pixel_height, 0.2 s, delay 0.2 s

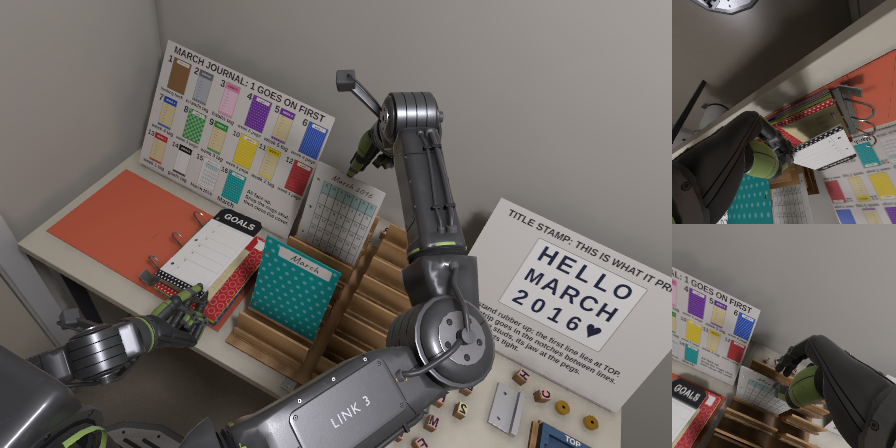R 142 538 572, -29 96 1, 44 13 89, 16, tips 15 32 124, 23 62 126, 7 63 125, -9 40 66, -21 39 59. L -115 750 404, 46 3 89, -21 -97 14, 0, tips 15 -40 124, 24 -49 125, 5 -52 124, -10 -43 56, -22 -42 51. Base. Camera 824, 15 77 62, 98 -19 0

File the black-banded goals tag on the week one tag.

R355166287500500500501t500500500i500501500m500501500r500500500l500500500 L197293071500500500500t506465480i494519490m500515491r500500500l500500500 B500500500
